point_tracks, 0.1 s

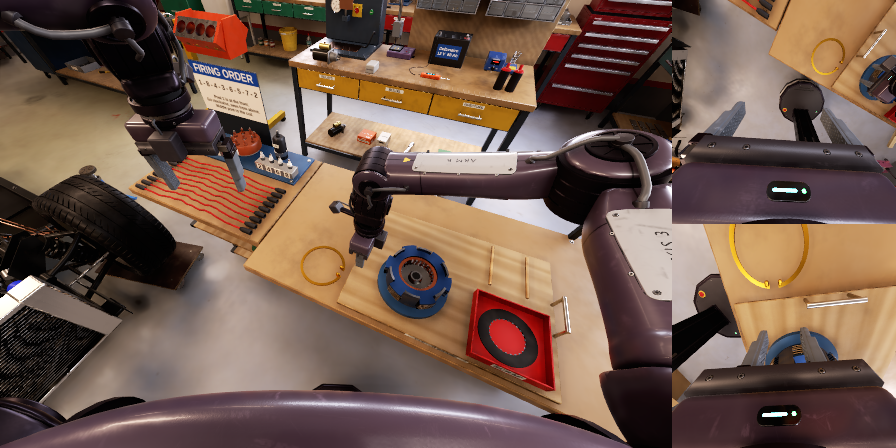R 75 84 662, 1 62 78, 44 -70 56, 46. L -228 -73 432, 0 62 78, 100 3 -2, 110. Base. Camera 698, 0 -62 -78
0: (367.1, 226.9, 0.568)
1: (358.2, 263.8, 0.643)
2: (367.4, 244.9, 0.680)
10: (169.3, 115.5, 0.338)
11: (242.0, 182.2, 0.431)
12: (168.9, 180.6, 0.433)
base: (0.000, 0.000, 0.000)

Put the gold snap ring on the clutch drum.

0: (348.5, 229.1, 0.589)
1: (341.5, 264.6, 0.665)
2: (351.5, 246.4, 0.701)
10: (169.3, 115.4, 0.338)
11: (242.0, 182.2, 0.431)
12: (168.7, 180.5, 0.433)
